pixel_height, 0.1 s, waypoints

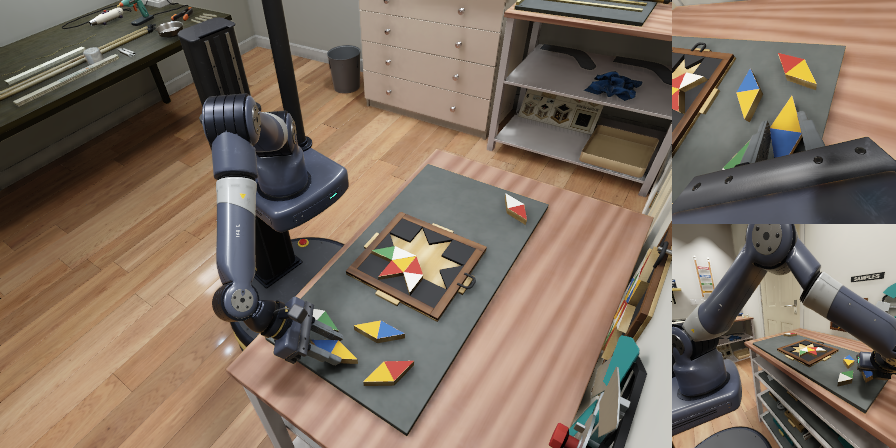R -83 799 477, 74 67 -7, -8 -1 -100, 40. Base. Camera 845, -7 69 72, 99 10 0

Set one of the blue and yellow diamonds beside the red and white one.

R340329087495507496492 B500500500
